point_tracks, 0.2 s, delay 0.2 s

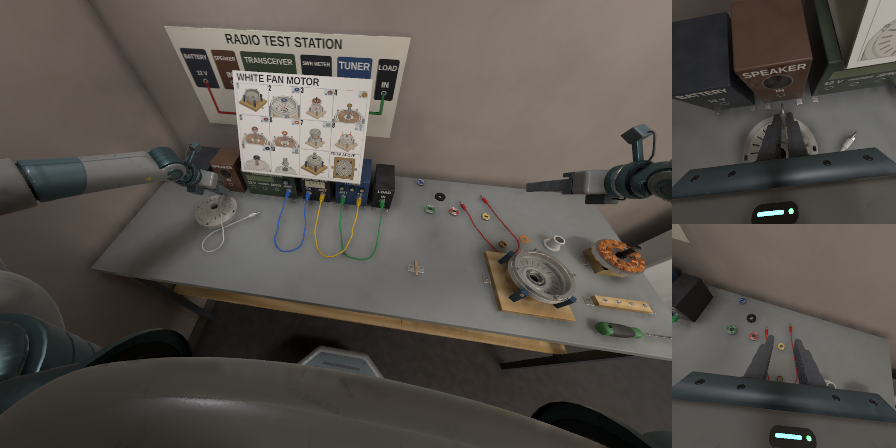R 555 -100 607, -2 -10 100, 100 -2 2, 37. L -421 -120 839, 7 13 99, 99 12 -9, 11. Base. Camera 662, 0 -59 -81
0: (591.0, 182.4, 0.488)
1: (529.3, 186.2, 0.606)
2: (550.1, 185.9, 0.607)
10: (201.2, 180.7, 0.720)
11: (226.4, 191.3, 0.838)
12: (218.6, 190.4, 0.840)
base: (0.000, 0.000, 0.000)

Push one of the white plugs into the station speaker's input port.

0: (591.0, 182.3, 0.488)
1: (529.3, 186.2, 0.607)
2: (550.1, 185.8, 0.608)
10: (205.7, 174.3, 0.736)
11: (227.9, 187.8, 0.852)
12: (222.9, 187.2, 0.854)
